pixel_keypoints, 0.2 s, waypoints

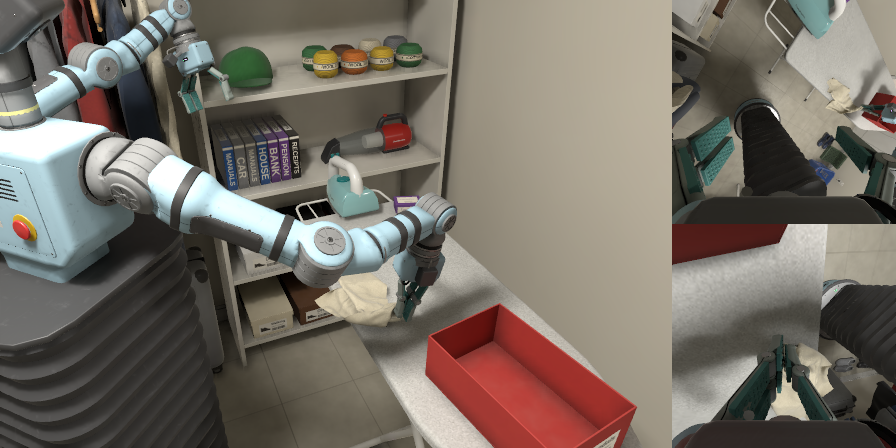R 136 173 1030, -18 83 53, -94 1 -34, 2. L -307 -294 1259, 31 90 30, 79 -7 -61, 120. Camera 1624, -3 -86 -52

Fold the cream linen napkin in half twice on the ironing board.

R586550493578618497566622492 L358251500
